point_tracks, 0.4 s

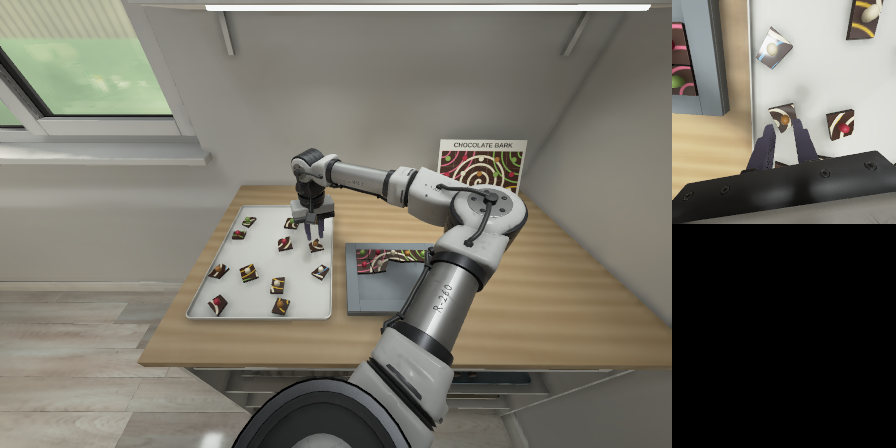R -63 31 671, 0 75 66, -96 19 -22, 25. Base. Head -8 42. Camera 534, 0 -74 -67
0: (311.0, 200.8, 0.591)
1: (321.2, 232.0, 0.675)
2: (306.4, 235.0, 0.666)
base: (0.000, 0.000, 0.000)
head: (-0.142, 0.733)

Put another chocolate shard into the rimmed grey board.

0: (310.3, 200.9, 0.593)
1: (320.4, 231.8, 0.678)
2: (305.7, 234.9, 0.668)
